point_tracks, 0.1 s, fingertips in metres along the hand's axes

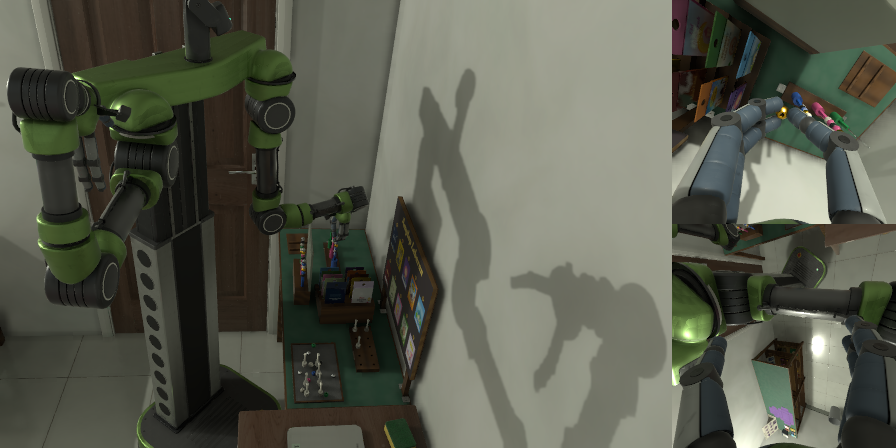R -438 -136 1008, -7 50 86, 4 87 -50, 126, tips 0 -75 146, 12 74 147, -12 74 147. L 2 48 2111, -18 80 57, -47 -58 67, 5, tips 0 12 146, 12 -10 147, -12 -10 147. Base. Camera 2165, 9 -82 -56
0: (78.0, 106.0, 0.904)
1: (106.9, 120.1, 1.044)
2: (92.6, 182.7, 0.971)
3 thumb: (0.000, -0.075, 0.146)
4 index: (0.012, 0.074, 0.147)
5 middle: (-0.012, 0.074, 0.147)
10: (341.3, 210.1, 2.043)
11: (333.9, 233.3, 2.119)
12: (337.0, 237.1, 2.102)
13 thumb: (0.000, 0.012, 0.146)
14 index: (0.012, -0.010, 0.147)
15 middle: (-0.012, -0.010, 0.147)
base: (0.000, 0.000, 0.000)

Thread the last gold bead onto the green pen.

0: (78.3, 105.9, 0.905)
1: (107.1, 120.0, 1.045)
2: (92.8, 182.6, 0.971)
10: (339.3, 199.3, 2.121)
11: (332.5, 222.4, 2.195)
12: (335.5, 225.1, 2.184)
13 thumb: (0.000, 0.010, 0.145)
14 index: (0.012, -0.008, 0.146)
15 middle: (-0.012, -0.009, 0.147)
